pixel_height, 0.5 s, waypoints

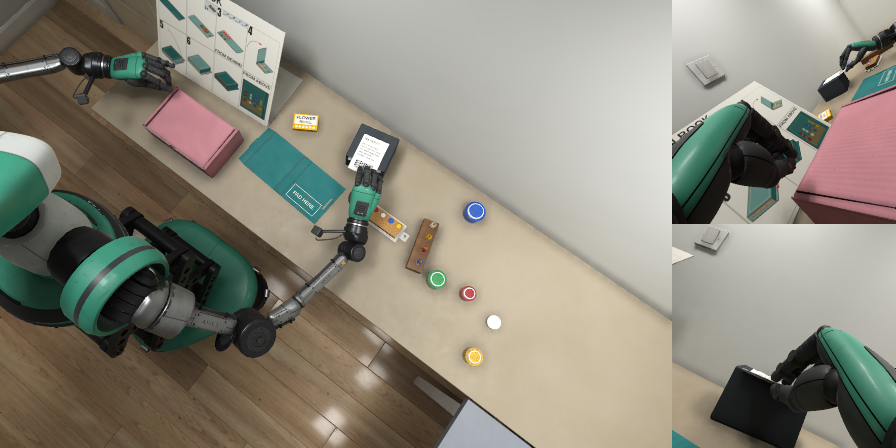R 71 1081 397, 12 43 89, 19 -89 41, 1, tips 15 37 125, 21 53 126, 4 54 126, -13 54 122, -27 56 109. L -472 1031 629, 62 78 -1, -78 62 2, 0, tips 15 -41 124, 21 -51 126, 4 -49 125, -13 -51 121, -28 -90 109. Base. Camera 1162, 0 97 23, 100 0 0

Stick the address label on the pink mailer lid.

R360171080500500500499t503530486i498482492m500493496r501494498l500493500 L165086131t501497499i500503498m500500499r500500500l500500500 B500500500
